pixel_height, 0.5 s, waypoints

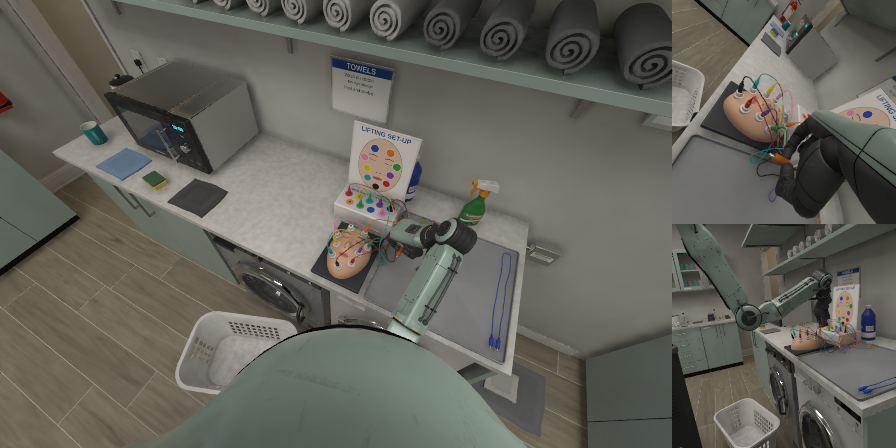R 213 754 465, 15 98 11, -68 2 74, 0, tips 20 47 125, 25 70 133, 8 55 75, -14 52 67. Base. Camera 912, 0 80 61, 100 0 0

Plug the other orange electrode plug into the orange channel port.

R394282058496489513501t504510495i501488494m500500500r500501499
